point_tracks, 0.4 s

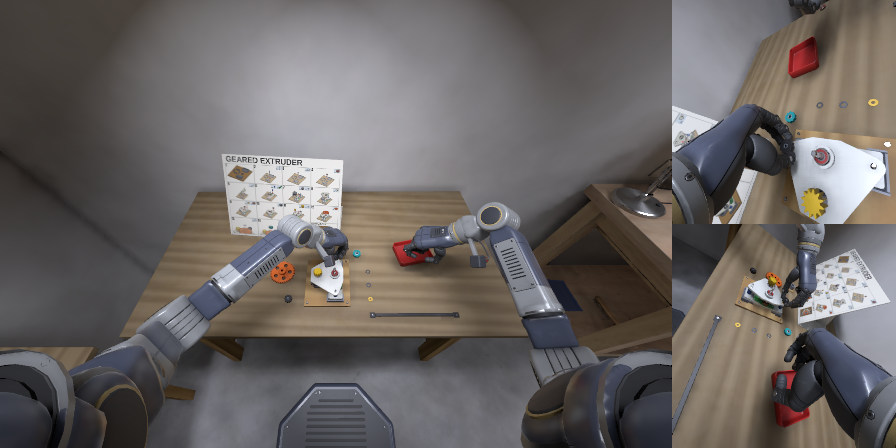R 250 105 702, -1 64 77, -94 -26 21, 11, tips 17 28 106, 17 66 108, 7 44 74, -10 40 66, -22 39 60. L -2 105 773, 0 64 77, -79 47 -40, 17, tips 15 -31 125, 24 -63 125, 6 -62 125, -10 -40 59, -21 -40 54. Base. Head 0 50. Camera 733, 0 -64 -77
0: (431.8, 233.8, 0.610)
1: (424.2, 259.7, 0.699)
2: (413.5, 256.7, 0.705)
3: (0.017, 0.028, 0.106)
4: (0.017, 0.066, 0.108)
5: (0.007, 0.044, 0.074)
6: (-0.010, 0.040, 0.066)
7: (-0.022, 0.039, 0.060)
10: (334.6, 232.9, 0.680)
11: (330.1, 258.2, 0.765)
12: (338.9, 252.3, 0.780)
13: (0.015, -0.031, 0.125)
14: (0.024, -0.063, 0.125)
15: (0.006, -0.062, 0.125)
16: (-0.010, -0.040, 0.059)
17: (-0.021, -0.040, 0.054)
base: (0.000, 0.000, 0.000)
head: (0.000, 0.873)

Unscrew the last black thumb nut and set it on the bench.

0: (431.7, 233.7, 0.610)
1: (424.2, 259.7, 0.699)
2: (413.5, 256.6, 0.705)
3: (0.017, 0.028, 0.107)
4: (0.017, 0.066, 0.107)
7: (-0.021, 0.039, 0.060)
10: (334.1, 232.6, 0.682)
11: (333.7, 258.0, 0.766)
12: (334.5, 252.3, 0.780)
13: (0.017, -0.043, 0.121)
14: (0.023, -0.057, 0.123)
15: (0.005, -0.056, 0.123)
16: (-0.010, -0.042, 0.056)
17: (-0.021, -0.042, 0.051)
